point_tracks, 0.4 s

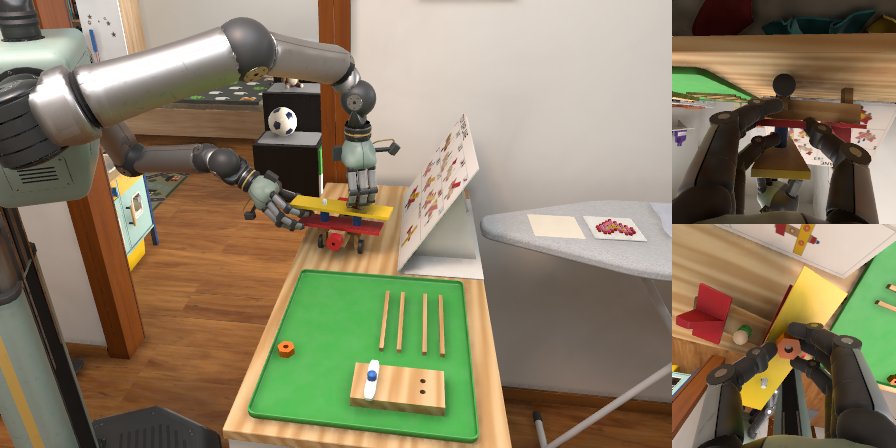R 49 -59 1209, 1 89 46, 25 45 -86, 24, tips 0 -17 143, 23 13 144, 0 25 146, -23 13 144. L -80 -17 1272, 83 56 0, 30 -45 84, 48, tips 0 30 145, 23 -10 143, 0 -35 147, -23 -9 143. Base. Camera 659, -1 -88 -47
0: (356.6, 148.4, 1.153)
1: (353.6, 193.8, 1.228)
2: (359.0, 201.5, 1.190)
3: (0.000, -0.017, 0.143)
4: (0.023, 0.013, 0.144)
5: (0.000, 0.025, 0.146)
6: (-0.023, 0.013, 0.144)
10: (261.6, 188.5, 1.272)
11: (307.1, 210.1, 1.301)
12: (297.3, 222.2, 1.244)
13: (0.000, 0.030, 0.145)
14: (0.023, -0.010, 0.143)
15: (0.000, -0.035, 0.147)
16: (-0.023, -0.009, 0.143)
base: (0.000, 0.000, 0.000)

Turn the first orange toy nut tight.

0: (358.0, 148.5, 1.153)
1: (360.9, 195.7, 1.218)
2: (354.2, 199.9, 1.198)
3: (0.000, 0.000, 0.136)
4: (0.023, 0.008, 0.143)
5: (0.000, 0.004, 0.141)
6: (-0.023, 0.008, 0.143)
10: (261.5, 188.5, 1.272)
11: (305.9, 211.4, 1.294)
12: (298.2, 220.9, 1.250)
13: (0.000, 0.012, 0.140)
14: (0.023, -0.011, 0.144)
15: (0.000, -0.006, 0.139)
